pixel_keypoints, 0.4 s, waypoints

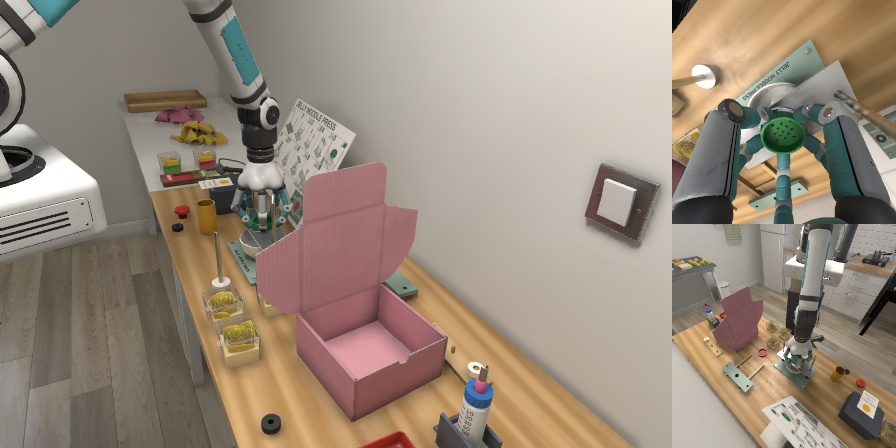R -169 -9 1095, -3 89 45, 90 -17 41, 48, tips 0 -33 146, 31 -11 147, 19 25 146, -19 25 146, -31 -11 146. Base. Camera 606, 3 -89 -46

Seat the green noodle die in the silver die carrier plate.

R425421498416496501438491495t499511496i487504494m493491496r507490496l515504495 B500500500
